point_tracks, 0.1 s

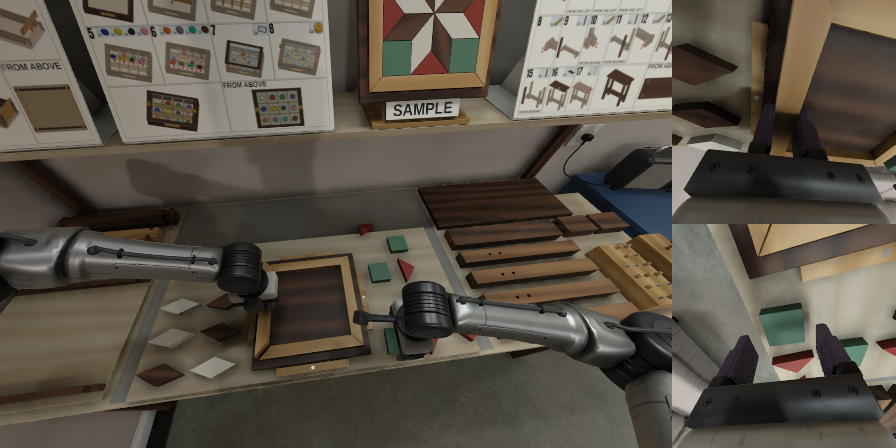R 147 251 503, 0 63 78, -8 -77 63, 72. L -177 191 553, 0 63 77, 99 -10 7, 24. Base. Head 5 51. Camera 617, 0 -63 -78
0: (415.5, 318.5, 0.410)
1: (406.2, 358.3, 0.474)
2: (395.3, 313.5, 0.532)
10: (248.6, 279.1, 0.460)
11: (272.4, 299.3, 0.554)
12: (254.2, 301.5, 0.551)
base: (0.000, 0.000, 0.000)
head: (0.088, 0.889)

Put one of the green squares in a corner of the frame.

0: (415.0, 319.8, 0.413)
1: (405.5, 358.7, 0.478)
2: (395.2, 314.0, 0.535)
10: (250.6, 277.3, 0.465)
11: (271.8, 298.7, 0.558)
12: (257.5, 300.4, 0.556)
